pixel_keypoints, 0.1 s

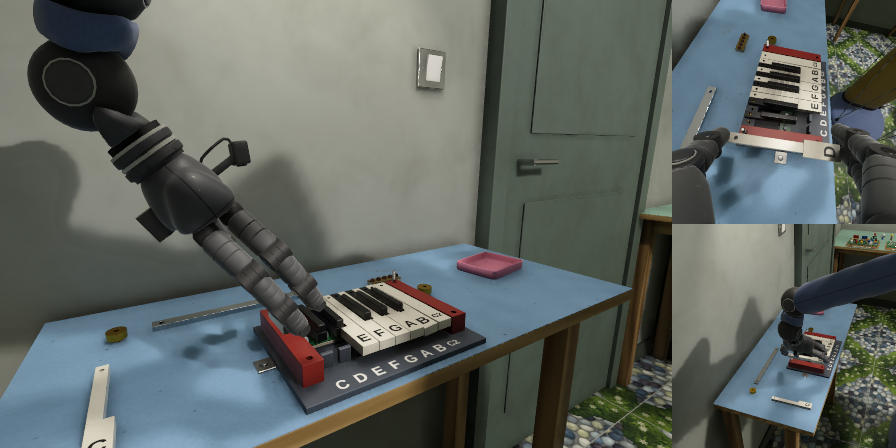R -77 75 406, 53 74 41, 54 7 -84, 138, tips 0 -83 177, 15 71 180, -15 84 177. Base. Camera 1047, -1 -98 -20

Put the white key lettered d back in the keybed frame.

R407474560445569531499603578t500508502i500500500m500487503
